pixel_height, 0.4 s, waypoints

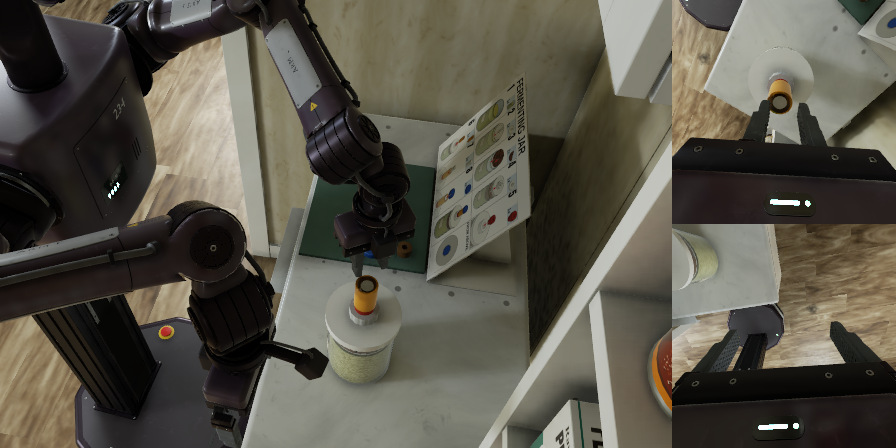R -93 729 305, 0 100 0, -24 0 -97, 110. L 72 787 545, 0 100 0, 93 0 36, 33. Base. Camera 1095, 2 78 62, 100 -2 0

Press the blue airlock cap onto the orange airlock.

R248392366 L372236291500496500537 B500500500
